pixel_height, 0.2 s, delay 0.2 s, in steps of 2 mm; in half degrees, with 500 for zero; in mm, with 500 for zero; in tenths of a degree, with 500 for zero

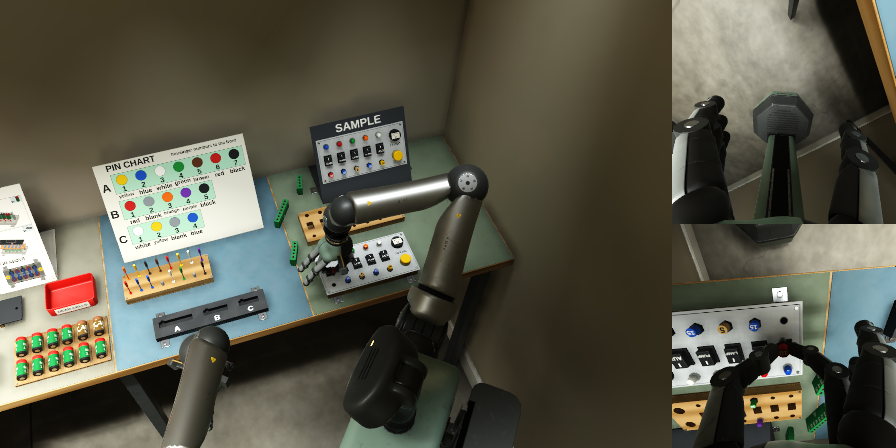R -9 1449 917, -6 100 -1, -95 -6 -31, 8, tips 0 -14 144, 23 84 143, 0 11 146, -23 86 142. L -290 1438 555, 0 100 0, 38 0 93, 126, tips 0 76 145, 23 -74 147, 0 -74 147, -23 -74 147. Base. Camera 2385, 0 80 59, 100 0 0

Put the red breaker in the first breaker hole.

R333277460499500500492t500505498i500495503m500491496r500502498 L215393473
